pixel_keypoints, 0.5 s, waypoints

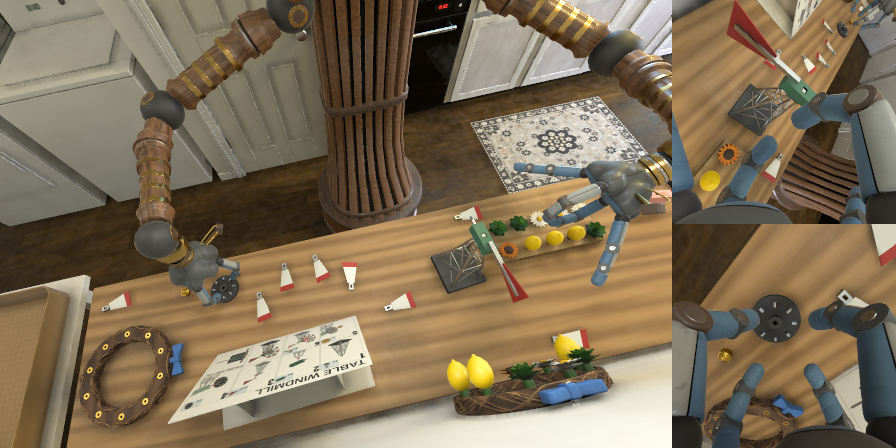R -353 162 906, 9 46 88, 22 86 -47, 81, tips 0 -50 179, 50 0 179, 0 50 179, -50 0 179. L 466 -5 683, -68 50 54, -69 -17 -71, 30, tips 0 24 163, 146 0 158, 0 -25 163, -146 0 157. Base. Camera 1754, -9 -46 -88

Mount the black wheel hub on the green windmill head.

R359565536378559533378610531t500501500i500500500m500500500r500500500 L770450500706492504710498497t500500500i500500501m500500500r500500500 B500500500
